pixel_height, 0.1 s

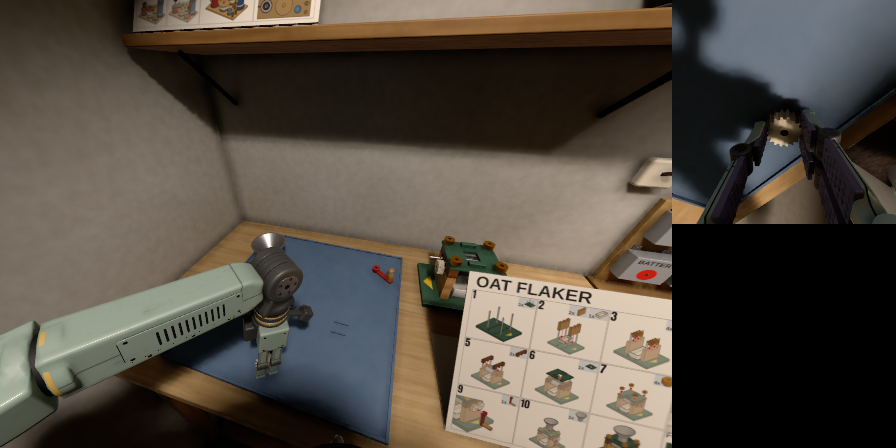R -154 516 244, -22 97 -9, 40 0 -92, 34. Base. Camera 550, 0 56 83, 100 0 0

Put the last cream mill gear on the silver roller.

R264354044500500500490 B500500500
